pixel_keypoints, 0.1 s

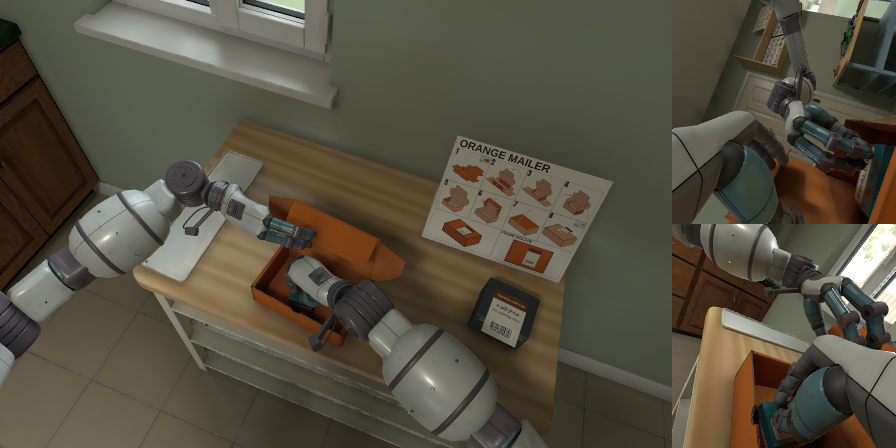R -78 150 1022, -21 36 91, -56 -81 19, 6, tips 21 45 153, 30 71 155, 6 72 154. L -86 21 994, 80 25 55, -49 -26 83, 66, tips 22 -16 153, 30 -99 155, 6 -105 154. Base. Camera 1823, 6 -57 -82

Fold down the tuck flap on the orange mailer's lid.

R474581511471615508460590512t499480503i500501499m500500500 L417482515453507517472517513t500503500i499495500m500503500 B500500500
